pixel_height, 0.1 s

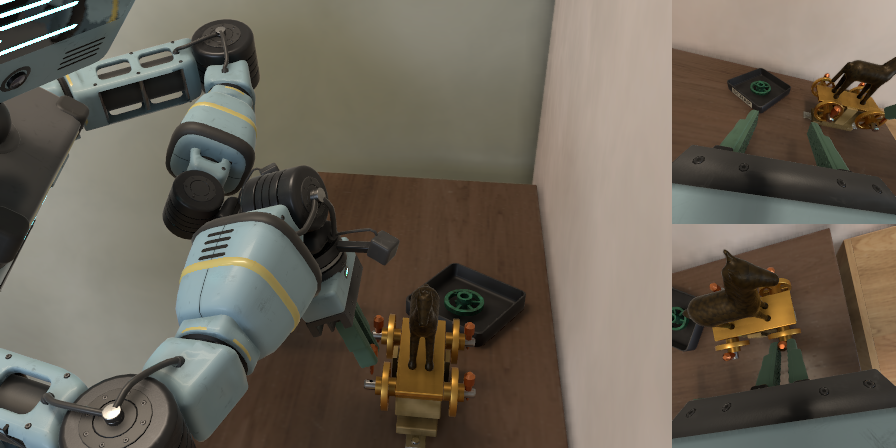R 32 642 788, 42 91 -5, -13 1 -99, 11. L -3 658 978, 90 42 -11, -13 1 -99, 69. Base. Camera 761, 0 51 86, 100 0 0

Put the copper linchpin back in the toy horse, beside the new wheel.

R365351116500500500496 L335268102 B500500500
